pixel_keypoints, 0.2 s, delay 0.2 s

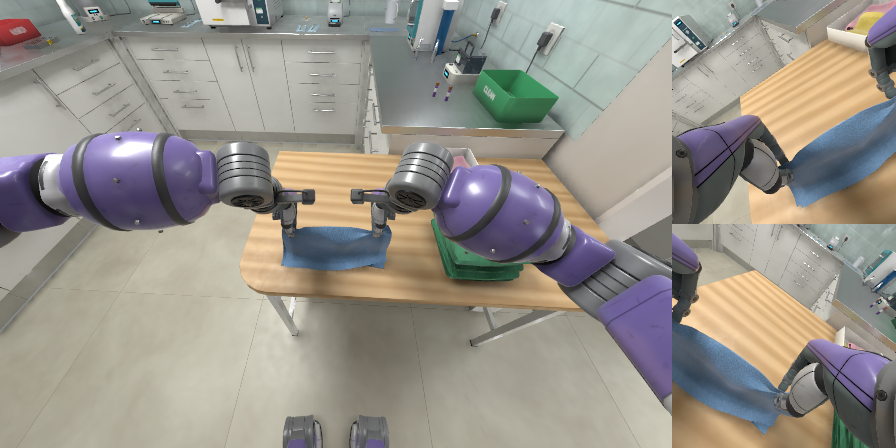R 91 14 507, -4 75 66, 0 -66 75, 0, tips 15 38 124, 16 56 124, 7 45 63, -10 43 55. L -100 15 507, 3 75 66, -1 66 -75, 0, tips 15 -38 123, 16 -57 124, 7 -45 63, -10 -43 55. Base. Head 0 52. Camera 1311, 0 -62 -78

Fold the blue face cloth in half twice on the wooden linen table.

R543431599537504563536497563t501514495i502488495m500500501r500500500 L450432601458506563459499564t501488496i502509497m500500500r500500500
